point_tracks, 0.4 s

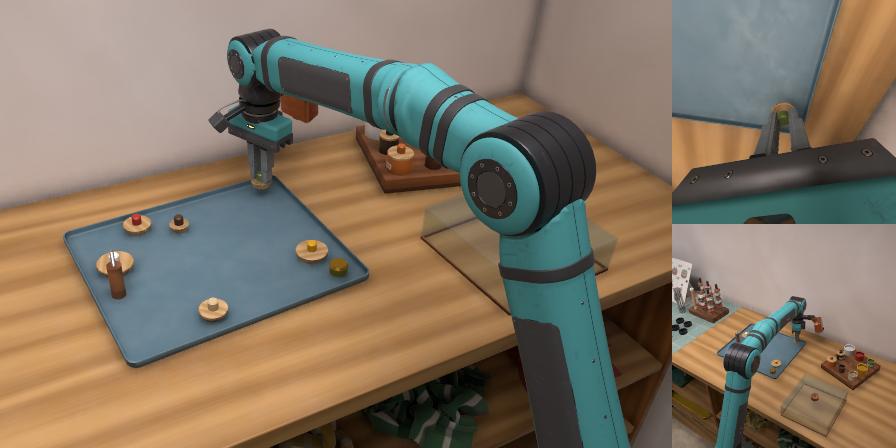R -137 -93 1306, -4 81 59, -81 -37 45, 15. Base. Camera 748, 4 -81 -59
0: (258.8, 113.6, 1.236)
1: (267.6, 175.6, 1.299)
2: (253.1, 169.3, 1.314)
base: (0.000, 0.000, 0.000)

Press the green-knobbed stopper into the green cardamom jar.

0: (292.5, 64.5, 1.219)
1: (296.0, 128.6, 1.285)
2: (287.7, 125.0, 1.294)
